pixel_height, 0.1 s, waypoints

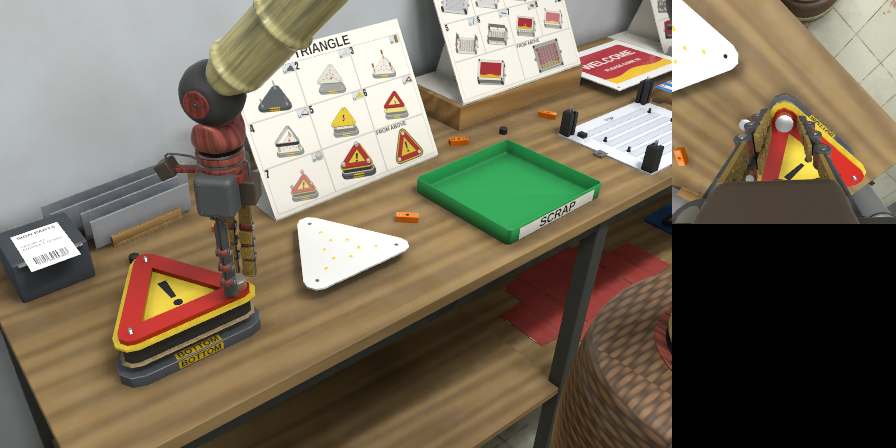R -152 609 793, 1 100 0, -18 0 -98, 38. Base. Camera 709, -1 55 83, 100 1 0

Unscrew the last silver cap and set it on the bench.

R235273097500500500479 B500500500
